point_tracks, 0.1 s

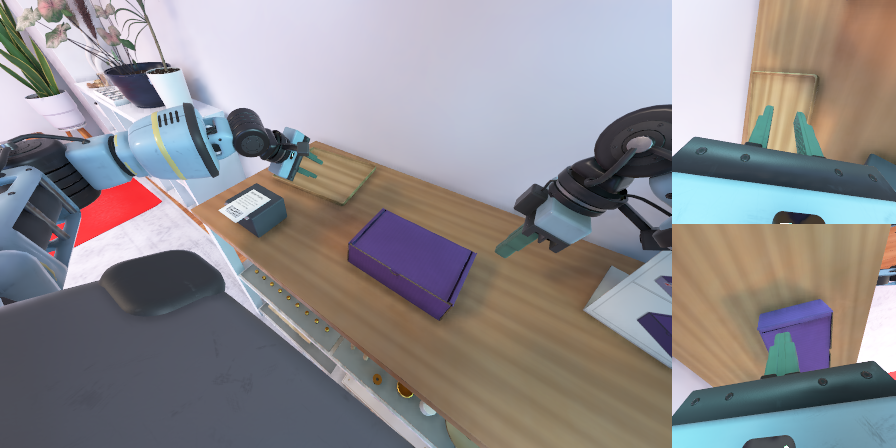R 297 44 392, -18 63 76, -62 52 -58, 0. L -58 -154 617, 56 13 82, -42 90 15, 30. Base. Head 34 46. Camera 473, 0 -70 -72
0: (571.2, 199.3, 0.302)
1: (505.5, 244.6, 0.398)
2: (503.4, 251.3, 0.387)
10: (280.7, 149.8, 0.519)
11: (310.2, 175.4, 0.621)
12: (317.5, 158.5, 0.614)
base: (0.000, 0.000, 0.000)
head: (0.599, 0.801)

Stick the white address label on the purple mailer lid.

0: (569.2, 199.1, 0.303)
1: (504.5, 244.5, 0.399)
2: (502.3, 251.3, 0.388)
10: (258.6, 161.2, 0.502)
11: (293.1, 183.9, 0.605)
12: (299.9, 166.4, 0.596)
head: (0.598, 0.800)
